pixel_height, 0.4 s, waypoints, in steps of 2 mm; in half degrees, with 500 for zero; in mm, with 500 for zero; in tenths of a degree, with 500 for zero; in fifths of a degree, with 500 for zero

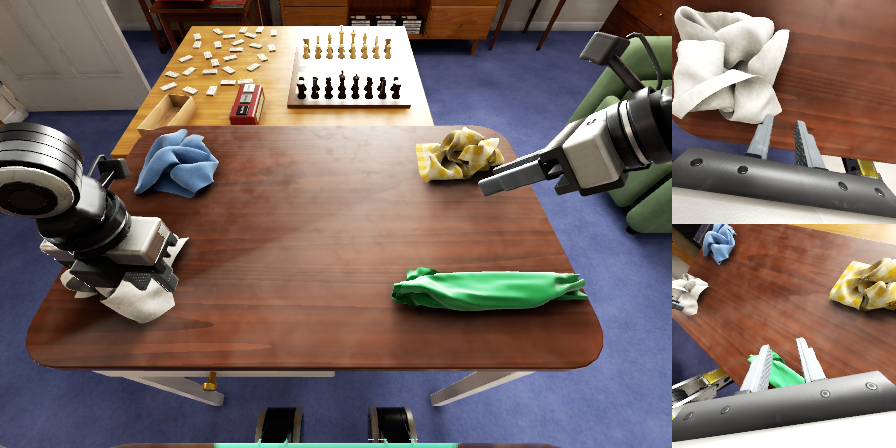R 208 285 276, -53 79 31, 69 19 69, 34. L -248 388 182, 0 100 0, 100 0 -6, 29. Base. Head 0 54. Camera 1260, 0 81 58, 100 0 0

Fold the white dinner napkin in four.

R488173489501505509500 L153284433500493500500 B500500500 E500499
